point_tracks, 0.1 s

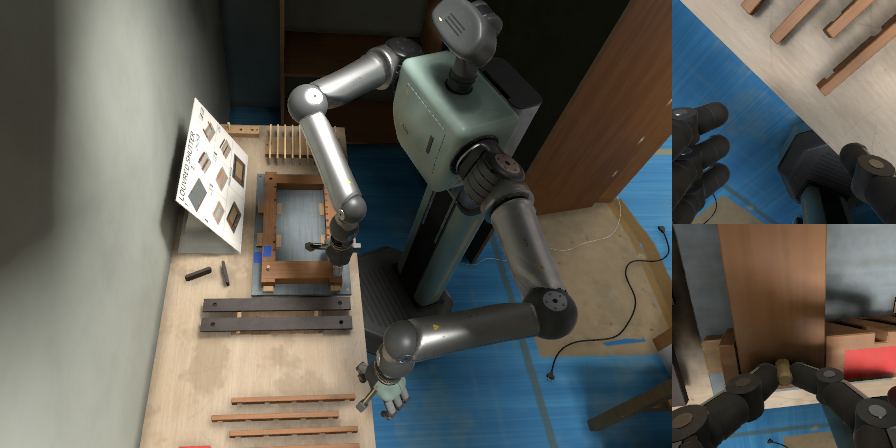R 0 127 1433, -9 51 86, -7 -86 50, 4, tips 0 -12 144, 23 79 145, 0 10 146, -23 78 145. L 99 404 1149, -9 58 81, -70 -61 36, 72, tips 0 46 145, 23 -44 147, 0 -44 146, -23 -44 147. Base. Camera 1289, 9 -59 -81
0: (338.8, 246.6, 1.330)
1: (335.2, 268.9, 1.427)
2: (334.6, 261.7, 1.439)
3: (0.000, -0.012, 0.144)
4: (0.023, 0.079, 0.145)
5: (0.000, 0.010, 0.146)
6: (-0.023, 0.078, 0.145)
10: (385.0, 375.2, 1.052)
11: (362.5, 377.3, 1.166)
12: (390.7, 405.8, 1.132)
13: (0.000, 0.046, 0.145)
14: (0.023, -0.044, 0.147)
15: (0.000, -0.044, 0.146)
16: (-0.023, -0.044, 0.147)
base: (0.000, 0.000, 0.000)

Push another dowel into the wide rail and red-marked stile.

0: (338.8, 246.6, 1.330)
1: (335.1, 268.3, 1.428)
2: (334.7, 262.3, 1.438)
10: (384.9, 375.2, 1.052)
11: (362.4, 377.3, 1.166)
12: (390.6, 405.7, 1.132)
13: (0.000, 0.047, 0.145)
14: (0.023, -0.045, 0.147)
15: (0.000, -0.044, 0.147)
16: (-0.023, -0.045, 0.147)
